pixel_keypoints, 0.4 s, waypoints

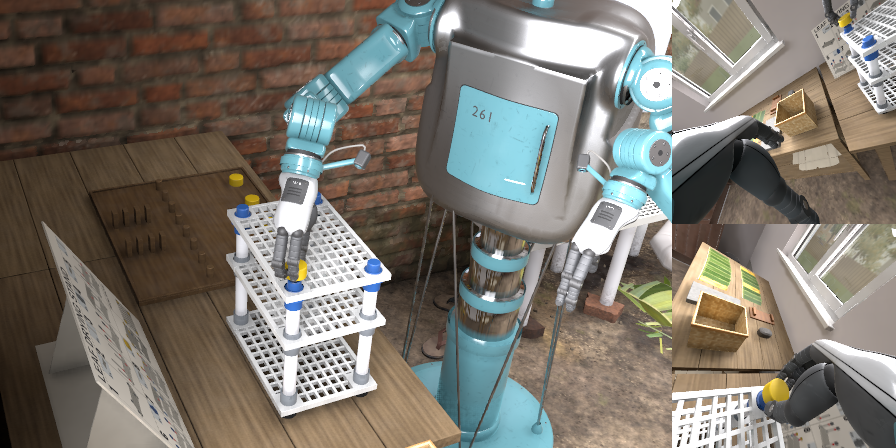R -62 62 1265, -6 86 51, -28 48 -83, 28, tips 16 24 125, 21 69 125, 4 67 125. L 376 91 1280, -7 85 53, 58 -40 71, 96, tips 15 12 123, 21 -106 124, 4 -106 125. Base. Camera 1037, 7 -85 -53

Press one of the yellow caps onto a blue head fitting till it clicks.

R462459502462554496456570507t501519495i500488497m501495499 L759488500 B500500500
